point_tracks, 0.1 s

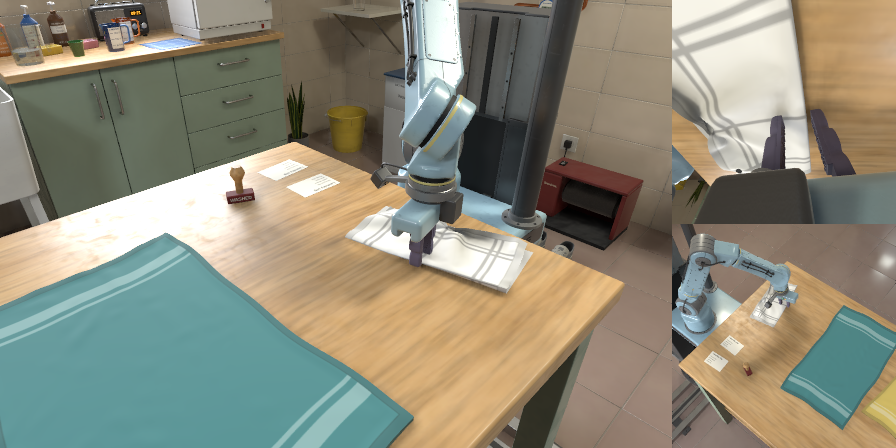R 132 34 707, 2 86 51, -56 43 -71, 27. Base. Camera 415, -2 -86 -52
0: (430.4, 172.2, 0.646)
1: (430.4, 238.6, 0.724)
2: (416.9, 253.4, 0.690)
base: (0.000, 0.000, 0.000)

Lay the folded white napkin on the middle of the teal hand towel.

0: (430.2, 173.4, 0.648)
1: (430.2, 239.6, 0.726)
2: (416.7, 254.4, 0.692)
